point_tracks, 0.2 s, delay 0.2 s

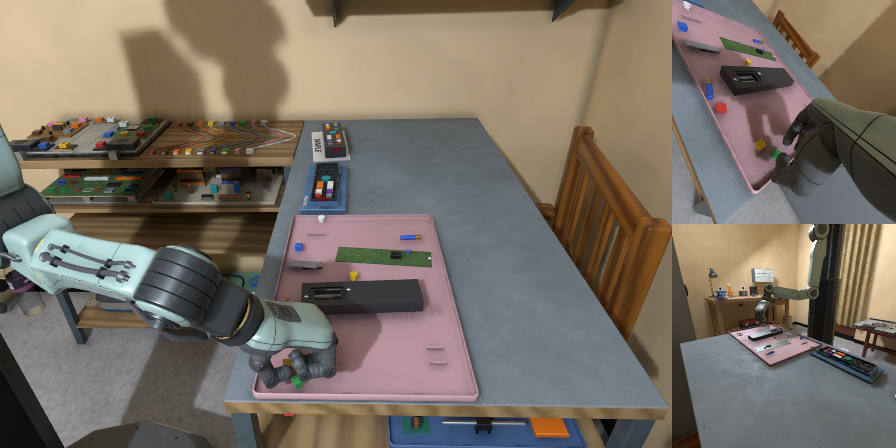R -53 216 667, 4 85 53, 89 -27 36, 5, tips 22 39 129, 24 74 131, 8 52 89, -13 48 80. Camera 1359, -3 -85 -52
0: (289.9, 311.5, 0.603)
1: (289.7, 377.3, 0.662)
2: (306.0, 370.3, 0.671)
3: (0.022, 0.039, 0.129)
4: (0.024, 0.074, 0.131)
5: (0.008, 0.052, 0.089)
6: (-0.013, 0.048, 0.080)

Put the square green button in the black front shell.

0: (290.8, 315.4, 0.607)
1: (290.4, 380.4, 0.667)
2: (306.9, 373.4, 0.676)
5: (0.008, 0.052, 0.090)
